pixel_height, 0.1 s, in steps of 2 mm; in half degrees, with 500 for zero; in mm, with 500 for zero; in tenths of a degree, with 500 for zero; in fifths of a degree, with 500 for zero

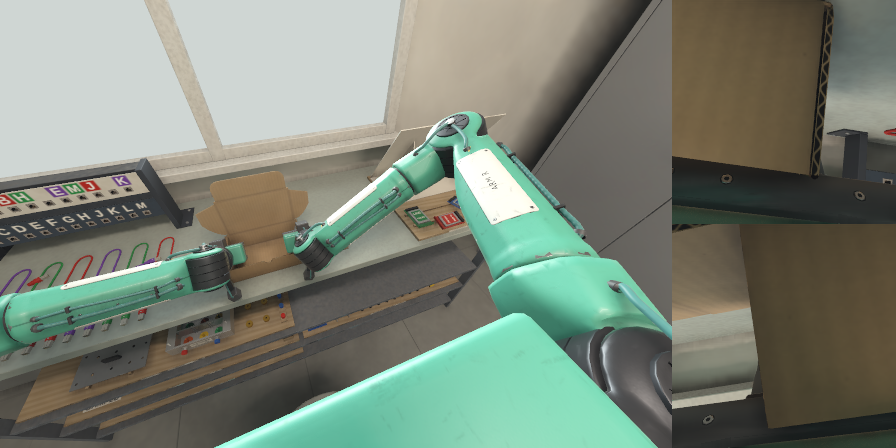R -116 511 488, -31 49 81, -93 -1 -36, 2. L -313 520 411, -26 63 73, -94 0 -33, 10. Base. Head -20 45. Camera 1357, 0 71 71, 100 0 0

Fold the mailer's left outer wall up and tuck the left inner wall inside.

R299229420500501500498 L230255407501502500495 B500500500
